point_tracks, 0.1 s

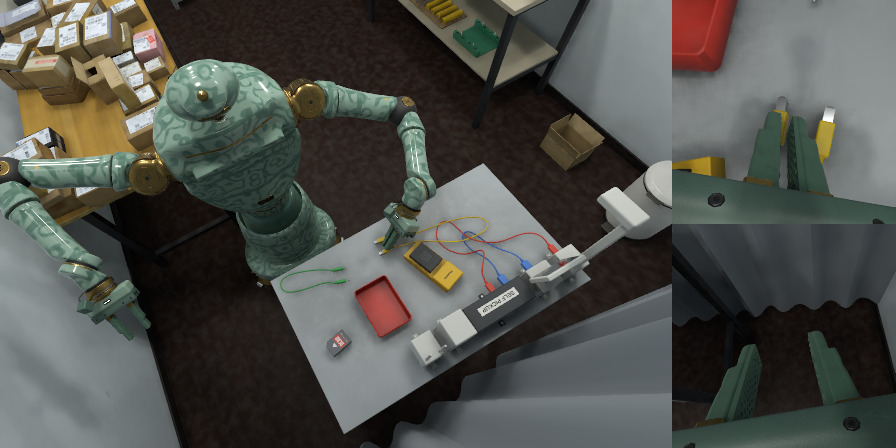R -516 274 965, 50 81 29, -81 56 -17, 40. L 159 64 1150, -38 78 50, -39 -62 68, 7. Base. Camera 1104, -11 -43 -90
0: (105.3, 293.4, 0.929)
1: (147.0, 321.4, 0.970)
2: (126.3, 335.4, 0.959)
10: (404.3, 212.8, 1.091)
11: (384.1, 240.7, 1.160)
12: (388.4, 246.5, 1.141)
base: (0.000, 0.000, 0.000)

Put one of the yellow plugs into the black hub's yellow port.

0: (105.3, 293.4, 0.929)
1: (147.0, 321.5, 0.970)
2: (126.3, 335.5, 0.959)
10: (404.4, 214.4, 1.095)
11: (384.0, 241.9, 1.164)
12: (388.5, 248.0, 1.145)
